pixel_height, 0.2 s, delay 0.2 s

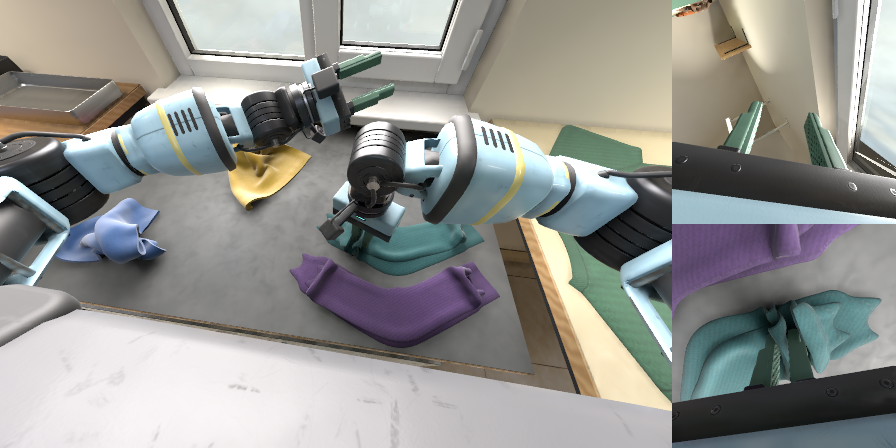R 53 406 225, 0 100 0, -84 0 54, 11. L 75 184 417, 94 -23 27, -35 -46 82, 49. Base. Head 9 57. Camera 589, 0 84 54, 100 0 0

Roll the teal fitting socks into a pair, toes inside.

R363240179499500500497 L379075405 B500500500 E500500
